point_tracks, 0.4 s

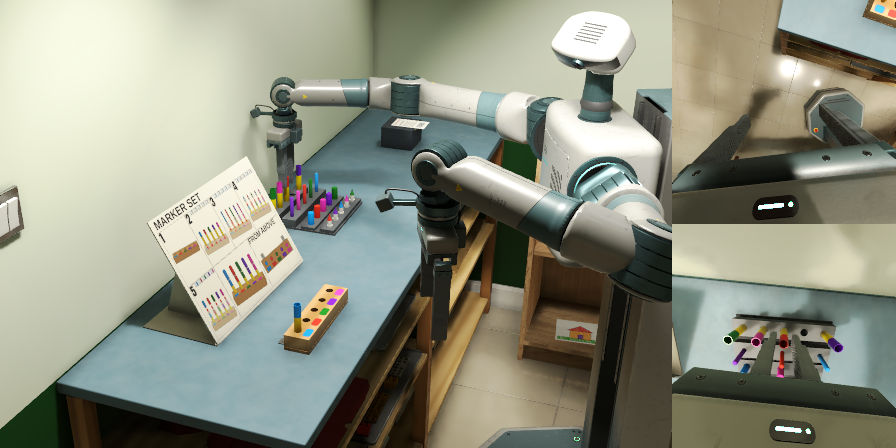R -141 -122 2471, 0 91 42, 41 -39 83, 28. L 162 144 1456, 1 90 43, -4 -43 90, 128. Base. Camera 1836, 0 -90 -43
0: (284.0, 139.8, 2.420)
1: (281.2, 182.9, 2.452)
2: (288.9, 177.0, 2.491)
10: (435.1, 245.0, 1.405)
11: (426.0, 287.2, 1.523)
12: (438.5, 333.3, 1.390)
base: (0.000, 0.000, 0.000)

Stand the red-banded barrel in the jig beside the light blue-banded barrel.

0: (284.0, 139.8, 2.420)
1: (283.4, 181.2, 2.463)
2: (286.7, 178.7, 2.480)
10: (435.2, 244.9, 1.405)
11: (426.0, 287.2, 1.523)
12: (438.5, 333.2, 1.390)
